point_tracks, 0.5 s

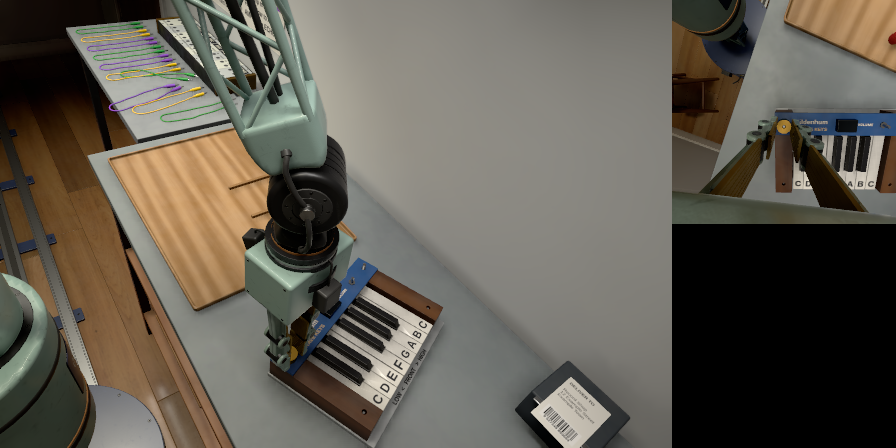R -74 198 717, -13 72 68, 64 -46 61, 26. Base. Camera 732, 13 -72 -69
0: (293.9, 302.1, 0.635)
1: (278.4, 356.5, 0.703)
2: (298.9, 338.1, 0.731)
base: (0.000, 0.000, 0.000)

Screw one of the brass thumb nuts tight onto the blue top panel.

0: (294.1, 301.6, 0.634)
1: (277.3, 347.4, 0.713)
2: (300.4, 346.2, 0.720)
